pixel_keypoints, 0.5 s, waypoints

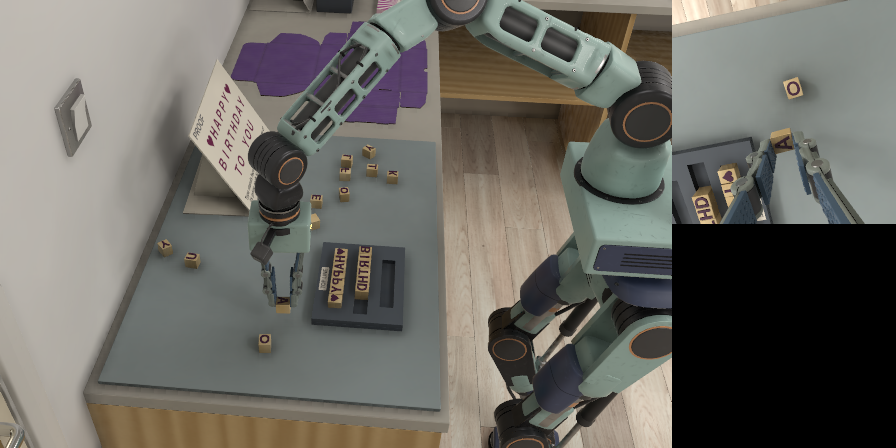R -90 119 1254, -2 76 65, -100 -3 0, 23. Base. Camera 1793, 1 -76 -65

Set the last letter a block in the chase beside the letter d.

R468508496475596488465577505 B500500500
